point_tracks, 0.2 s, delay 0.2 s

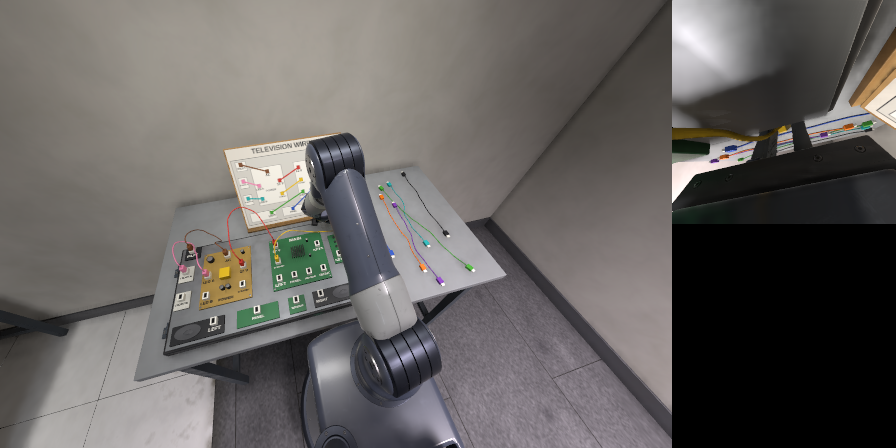R 70 12 900, 65 33 68, -26 -75 61, 21. Base. Head -15 51. Camera 723, 0 -63 -78
0: (332.8, 215.3, 0.818)
1: (353.9, 230.0, 0.887)
2: (350.8, 222.2, 0.912)
base: (0.000, 0.000, 0.000)
head: (-0.262, 0.889)

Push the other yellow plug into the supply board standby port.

0: (332.9, 215.7, 0.819)
1: (353.2, 228.2, 0.895)
2: (351.7, 224.5, 0.907)
head: (-0.261, 0.888)
